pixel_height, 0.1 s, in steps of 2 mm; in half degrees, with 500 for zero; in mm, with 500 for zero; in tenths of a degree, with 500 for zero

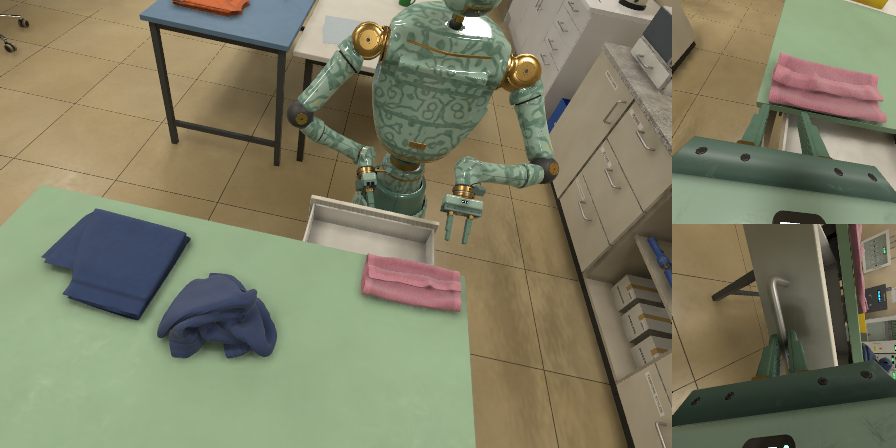R 276 1038 1026, 18 45 -87, -7 -88 -47, 12. L 482 873 780, -13 58 -80, -99 2 16, 40. Base. Camera 1756, 10 74 67, 99 -14 0

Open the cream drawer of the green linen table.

R371206359502498500488 L455237442500500500500 B500500500
